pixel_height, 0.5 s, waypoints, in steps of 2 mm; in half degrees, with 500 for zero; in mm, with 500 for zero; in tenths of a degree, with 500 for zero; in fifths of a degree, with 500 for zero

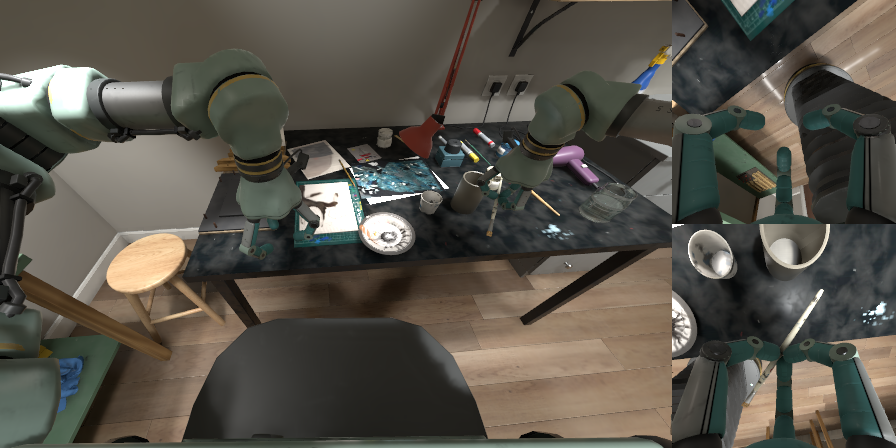R 394 382 430, 10 98 16, 87 -1 -49, 4, tips 0 -14 132, 7 4 132, -7 4 132. L -101 337 273, 0 100 0, 100 0 0, 46, tips 0 31 133, 27 -15 133, -27 -15 132. Base. Head 0 47. Camera 1277, 0 74 68, 100 0 0

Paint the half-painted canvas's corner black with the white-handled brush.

R469199459518430495496t500503499i496498497m504498497 L280238470500500500499t500500500i499500500m501500500
